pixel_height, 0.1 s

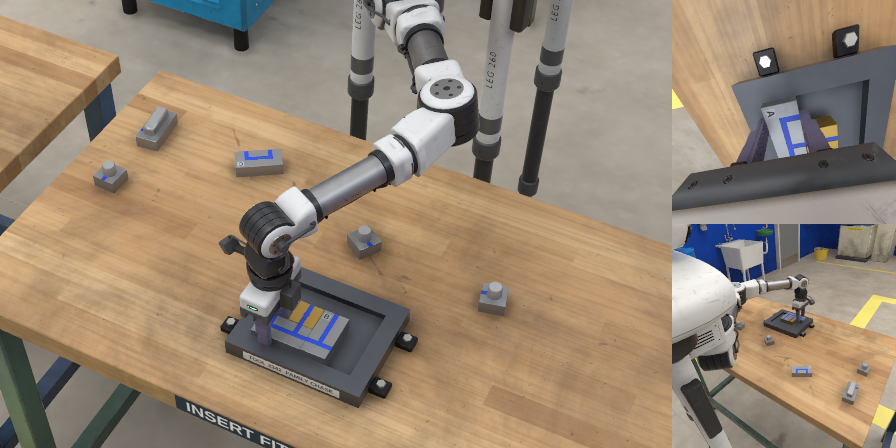R -86 1407 1100, 0 100 0, 45 0 89, 43. Base. Camera 1452, 1 73 68, 100 -1 0

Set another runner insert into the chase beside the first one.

R272325045500500500540 B500500500
